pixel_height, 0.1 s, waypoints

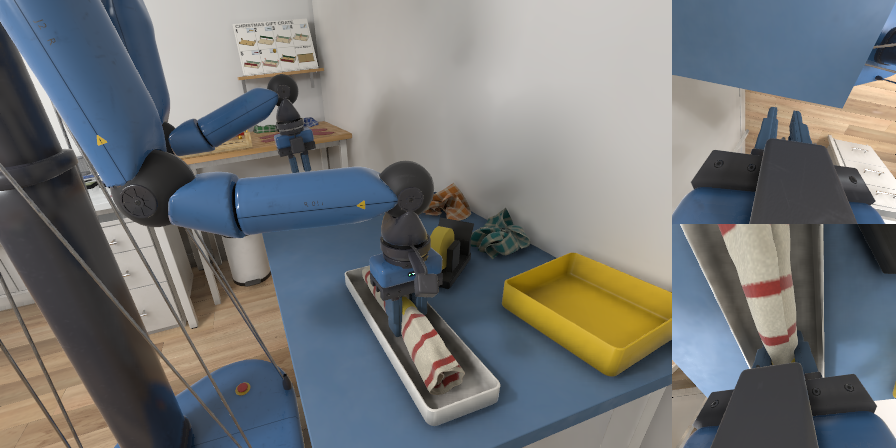R 75 380 423, 0 100 0, 96 0 29, 28. L -116 266 889, 8 100 2, -96 8 -28, 21. Base. Camera 397, -4 42 91, 100 10 0

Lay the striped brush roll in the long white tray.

R405321018500499500510 L302176131 B500501500
